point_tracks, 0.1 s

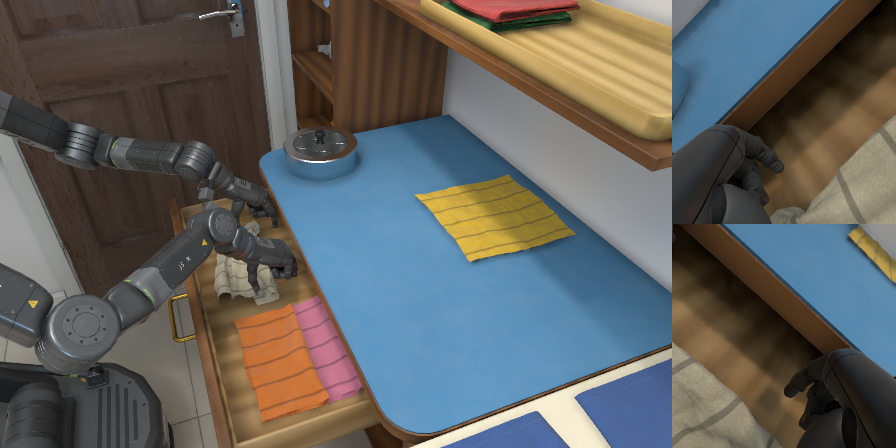R -131 119 1142, 6 78 62, 89 -32 31, 49, tips 15 3 124, 15 90 125, 7 44 74, -10 40 66, -21 39 60. L -194 6 1292, 7 79 62, -98 16 -11, 49, tips 15 -3 125, 15 -91 126, 6 -44 74, -10 -40 66, -21 -39 59. Base. Camera 1470, -3 -79 -61
0: (266.5, 235.3, 1.068)
1: (259.3, 283.6, 1.131)
2: (289.1, 272.3, 1.153)
3: (0.015, 0.003, 0.124)
4: (0.015, 0.090, 0.125)
5: (0.007, 0.044, 0.074)
6: (-0.010, 0.040, 0.066)
7: (-0.021, 0.039, 0.060)
10: (247.4, 184.8, 1.218)
11: (241.6, 228.0, 1.288)
12: (269.7, 223.3, 1.295)
13: (0.015, -0.003, 0.125)
14: (0.015, -0.091, 0.126)
15: (0.006, -0.044, 0.074)
16: (-0.010, -0.040, 0.066)
17: (-0.021, -0.039, 0.059)
base: (0.000, 0.000, 0.000)

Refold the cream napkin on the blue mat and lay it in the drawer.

0: (265.3, 234.1, 1.065)
1: (258.2, 282.6, 1.128)
2: (287.9, 271.4, 1.150)
3: (0.015, 0.004, 0.125)
4: (0.015, 0.090, 0.126)
10: (245.8, 183.6, 1.216)
11: (239.9, 226.9, 1.286)
12: (268.2, 222.2, 1.293)
13: (0.015, -0.003, 0.124)
14: (0.015, -0.091, 0.125)
16: (-0.010, -0.040, 0.065)
17: (-0.022, -0.039, 0.059)
